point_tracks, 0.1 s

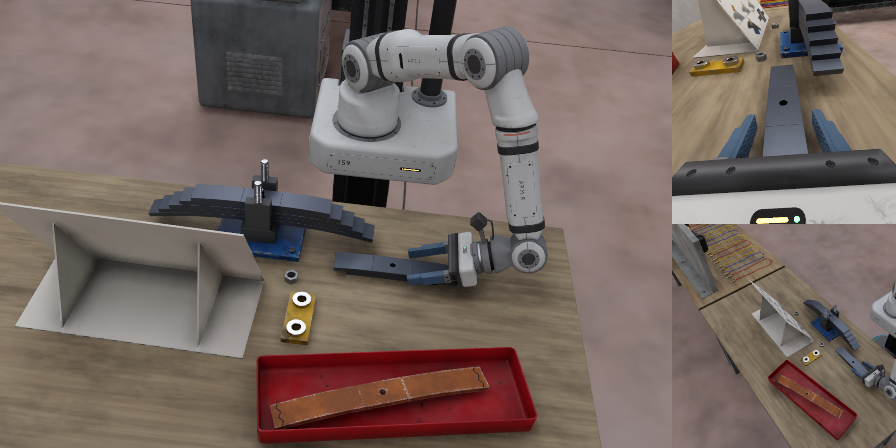R 156 84 1462, -95 15 26, 11 -66 75, 66. Base. Camera 1059, 6 -74 -67
0: (473.0, 257.0, 1.430)
1: (412.4, 280.3, 1.430)
2: (413.5, 250.3, 1.494)
base: (0.000, 0.000, 0.000)

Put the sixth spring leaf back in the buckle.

0: (473.0, 257.1, 1.430)
1: (412.7, 273.2, 1.445)
2: (413.3, 257.2, 1.479)
